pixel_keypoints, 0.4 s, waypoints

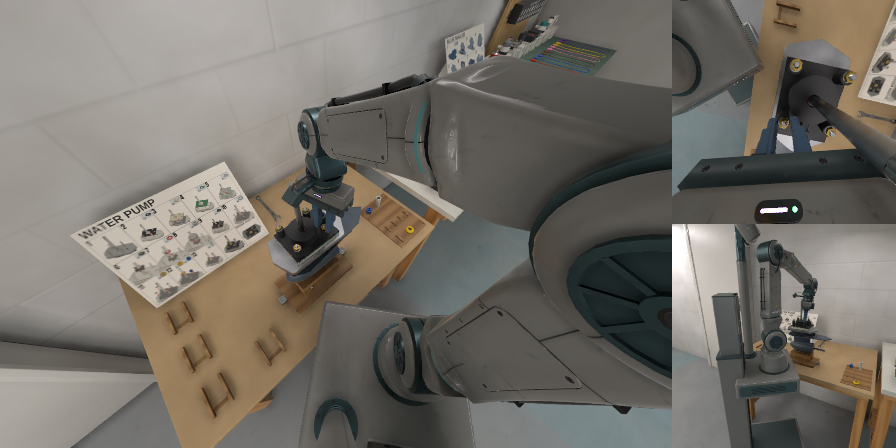R -28 0 521, -5 65 76, -86 -42 30, 19. Base. Head 9 55. Camera 739, 0 -58 -82

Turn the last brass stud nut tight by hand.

R488438500492503503482494498 B500500500
